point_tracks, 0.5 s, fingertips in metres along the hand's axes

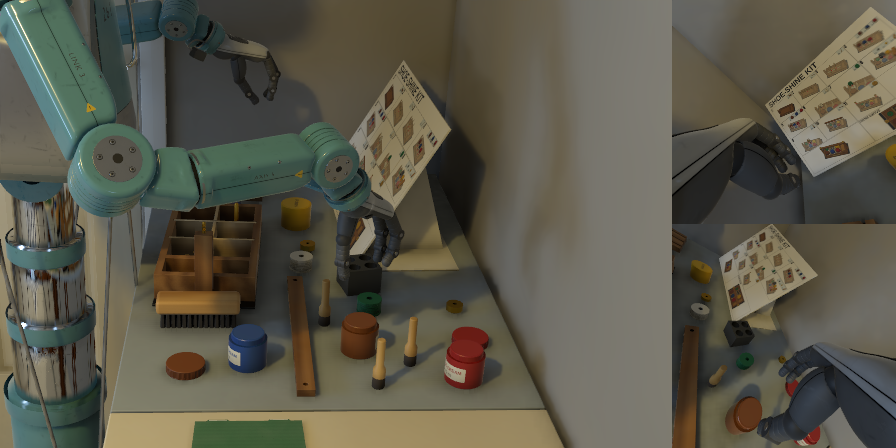R 41 57 1460, -5 91 41, 71 -25 66, 63, tips 15 7 124, 24 86 125, 6 86 125. L -146 -251 1950, 22 84 50, -90 37 -22, 12, tips 15 -33 125, 24 -61 126, 6 -60 125. Base. Camera 800, 5 -91 -41
0: (368.7, 185.8, 1.411)
1: (342.9, 270.3, 1.432)
2: (382.5, 254.3, 1.487)
3 thumb: (0.015, 0.007, 0.124)
4 index: (0.024, 0.086, 0.125)
5 middle: (0.006, 0.086, 0.125)
10: (243.6, 36.7, 1.890)
11: (252.4, 96.9, 1.946)
12: (267.7, 91.3, 1.954)
13 thumb: (0.015, -0.033, 0.125)
14 index: (0.024, -0.061, 0.126)
15 middle: (0.006, -0.060, 0.125)
base: (0.000, 0.000, 0.000)

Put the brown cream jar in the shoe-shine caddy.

0: (367.3, 186.5, 1.407)
1: (341.7, 271.2, 1.429)
2: (381.4, 255.0, 1.484)
4 index: (0.023, 0.085, 0.125)
10: (242.4, 36.2, 1.886)
11: (251.4, 96.5, 1.943)
12: (266.8, 90.7, 1.950)
13 thumb: (0.014, -0.033, 0.125)
14 index: (0.024, -0.060, 0.126)
base: (-0.002, -0.003, 0.000)
